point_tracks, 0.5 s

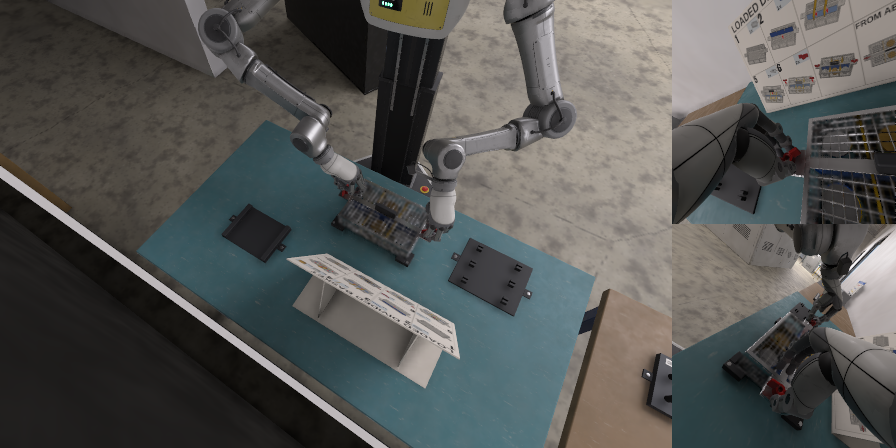R 40 -114 1109, 7 51 86, 90 33 -27, 40, tips 14 23 134, 26 78 136, 6 79 135, -11 43 71. L 276 20 1026, 3 49 87, -1 -87 49, 8, tips 16 -36 134, 27 -60 136, 7 -60 135, -11 -47 60. Base. Camera 1843, -3 -49 -87
0: (345.9, 162.2, 1.006)
1: (339.0, 184.2, 1.117)
2: (356.3, 189.9, 1.100)
3: (0.014, 0.023, 0.134)
4: (0.026, 0.078, 0.136)
5: (0.006, 0.079, 0.135)
6: (-0.011, 0.043, 0.071)
10: (438.2, 208.4, 0.921)
11: (428.3, 225.6, 1.032)
12: (429.6, 234.0, 1.019)
13: (0.016, -0.036, 0.134)
14: (0.027, -0.060, 0.136)
15: (0.007, -0.060, 0.135)
16: (-0.011, -0.047, 0.060)
base: (0.000, 0.000, 0.000)

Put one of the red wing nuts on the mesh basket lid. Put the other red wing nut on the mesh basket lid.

0: (345.9, 162.4, 1.006)
1: (339.0, 184.3, 1.117)
2: (356.4, 190.0, 1.101)
3: (0.014, 0.022, 0.134)
10: (437.5, 209.3, 0.925)
11: (428.0, 227.4, 1.035)
12: (428.5, 233.4, 1.026)
13: (0.018, -0.056, 0.127)
14: (0.022, -0.043, 0.128)
15: (0.007, -0.055, 0.133)
base: (0.000, 0.000, -0.001)
